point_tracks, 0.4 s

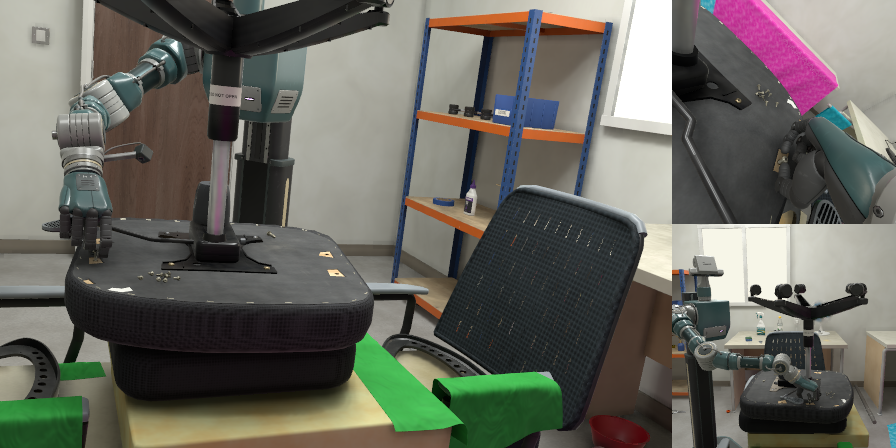R -387 56 1097, -8 99 13, 44 15 -88, 4, tips 14 33 106, 22 61 108, 6 44 73, -10 41 66, -21 40 60. Camera 1144, 11 -97 -21
0: (96.4, 183.2, 1.082)
1: (92.5, 256.2, 1.107)
2: (94.5, 259.2, 1.086)
3: (0.014, 0.033, 0.106)
4: (0.022, 0.061, 0.108)
5: (0.006, 0.044, 0.073)
6: (-0.010, 0.041, 0.066)
7: (-0.021, 0.040, 0.060)

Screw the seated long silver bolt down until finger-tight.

0: (96.4, 183.1, 1.082)
1: (92.6, 256.4, 1.106)
2: (94.3, 258.9, 1.088)
3: (0.011, 0.039, 0.105)
4: (0.024, 0.051, 0.107)
